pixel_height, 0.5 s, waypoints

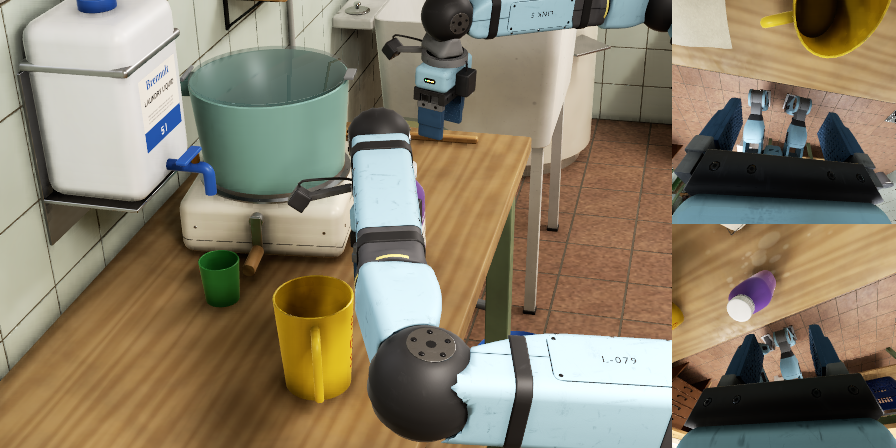R 131 706 1603, -5 100 4, 51 -1 86, 58. L 26 723 1203, 0 100 0, 29 0 96, 94. Camera 953, -2 48 88, 100 5 0

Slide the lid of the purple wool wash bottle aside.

R407143227504529507500 L382265229
